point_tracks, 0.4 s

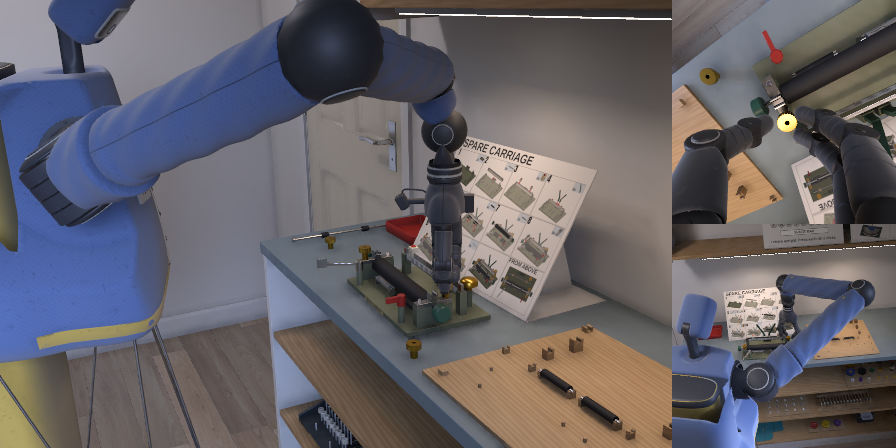R 195 94 1328, 5 95 31, 19 -31 93, 25, tips 0 -24 176, 15 23 178, -15 23 178. Base. Camera 597, -5 -95 -30
0: (443.9, 211.4, 1.291)
1: (443.6, 280.4, 1.307)
2: (445.0, 270.9, 1.349)
3: (0.000, -0.024, 0.176)
4: (0.015, 0.023, 0.178)
5: (-0.015, 0.023, 0.178)
base: (0.000, 0.000, 0.000)

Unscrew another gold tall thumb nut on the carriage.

0: (442.7, 212.5, 1.293)
1: (434.0, 279.7, 1.318)
2: (452.3, 273.7, 1.341)
3: (0.000, -0.022, 0.177)
4: (0.015, 0.020, 0.178)
5: (-0.015, 0.021, 0.178)
